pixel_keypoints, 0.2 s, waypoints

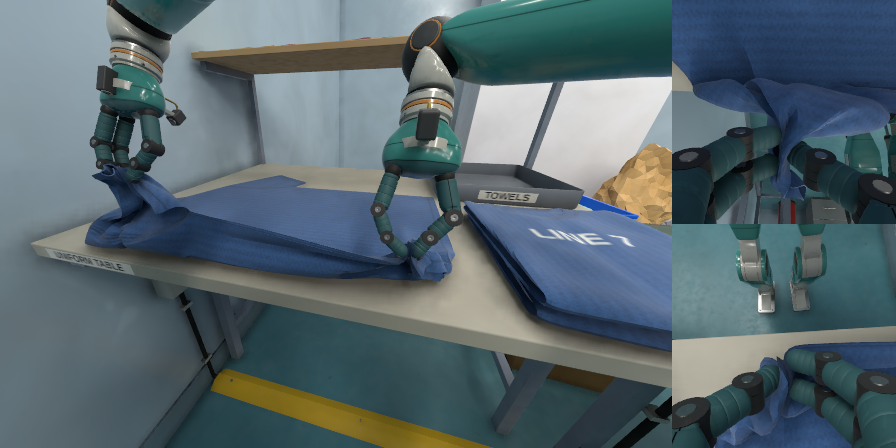R 89 27 271, -12 99 -1, -96 -12 24, 2, tips 0 -10 144, 12 10 145, -12 9 145. L -313 -77 338, -10 99 2, 97 11 -23, 3, tips 0 10 143, 12 -10 145, -12 -10 145. Base. Head 14 26. Camera 208, 0 -90 -43

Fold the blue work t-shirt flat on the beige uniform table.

R583389549579529537564526532t500511495i500493497m500493497 L316311568315423571306423567t500490496i500508497m500508497 E499500
